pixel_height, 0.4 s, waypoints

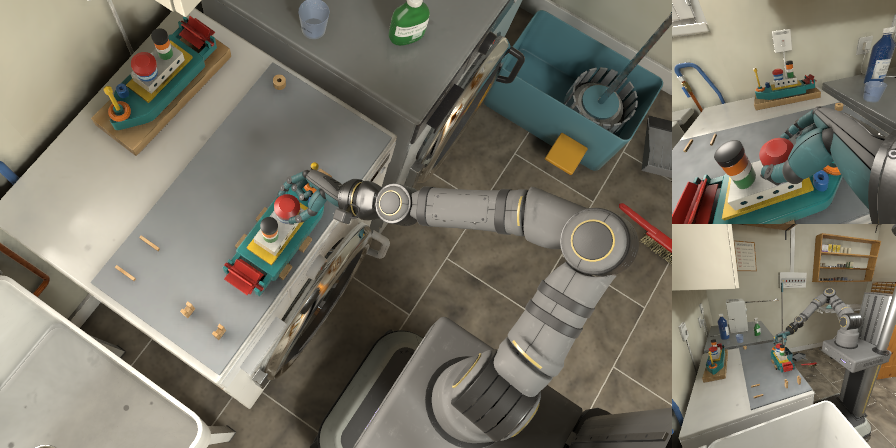R -33 1148 411, -72 62 -31, -38 3 93, 28, tips 13 11 104, 12 64 106, 6 37 54. Base. Camera 1264, 4 95 31, 100 -5 0

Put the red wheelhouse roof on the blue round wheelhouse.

R287205111500500500484t500508499i501492498m500500501
